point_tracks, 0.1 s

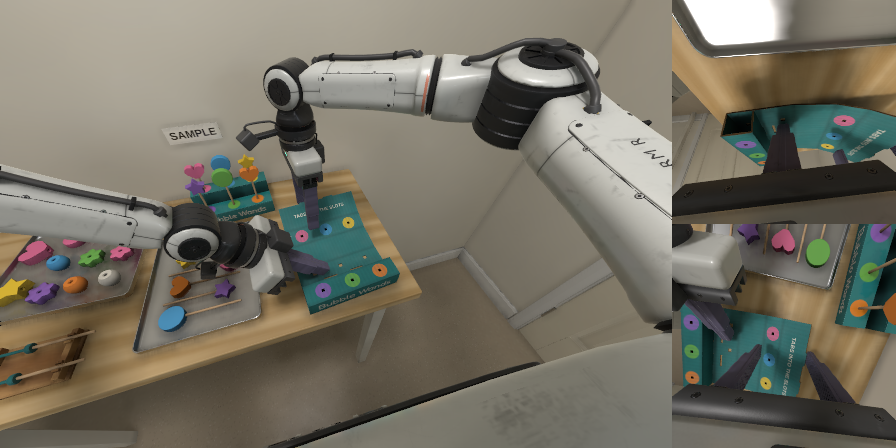R -67 -32 536, 1 69 73, -37 -67 64, 82. L -31 93 491, 61 32 73, -38 -69 62, 0. Base. Camera 446, 0 -67 -74
0: (300.0, 164.3, 0.449)
1: (313.0, 224.2, 0.504)
2: (300.0, 196.2, 0.569)
10: (275.7, 254.5, 0.404)
11: (318.9, 263.2, 0.497)
12: (322.1, 270.8, 0.485)
base: (0.000, 0.000, 0.000)

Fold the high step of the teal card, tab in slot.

0: (300.7, 159.3, 0.425)
1: (314.4, 222.7, 0.479)
2: (300.8, 194.5, 0.544)
10: (277.0, 257.4, 0.412)
11: (318.6, 266.3, 0.506)
12: (321.7, 273.8, 0.493)
